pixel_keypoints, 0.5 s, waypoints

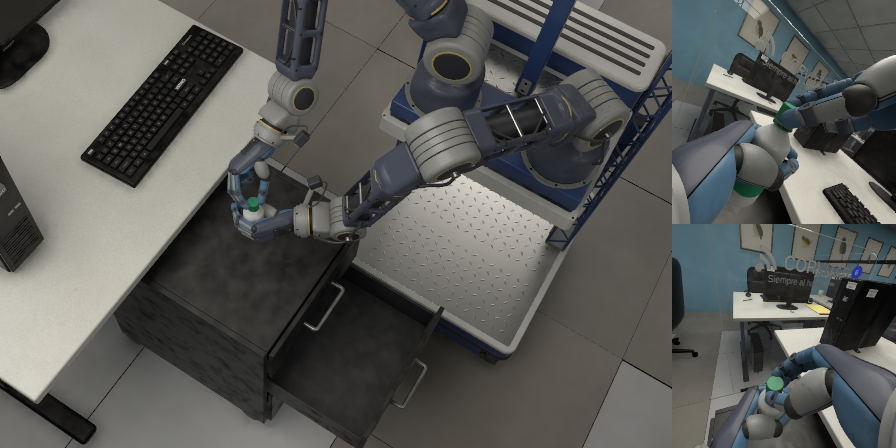R -156 -44 1501, 11 91 39, -96 20 -21, 14, tips 11 25 104, 20 53 105, 5 52 105, -8 34 50. L -192 -33 1561, -81 -47 34, 58 -69 43, 0, tips 13 -36 101, 19 -43 102, 3 -38 101, -10 -39 99. Camera 2233, 8 -47 -88

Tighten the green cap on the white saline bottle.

R422373502422466498411464502t506531485i497483493m499482490r500501497 L450517500404468500398479500t501485494i499508496m500501499r501503498
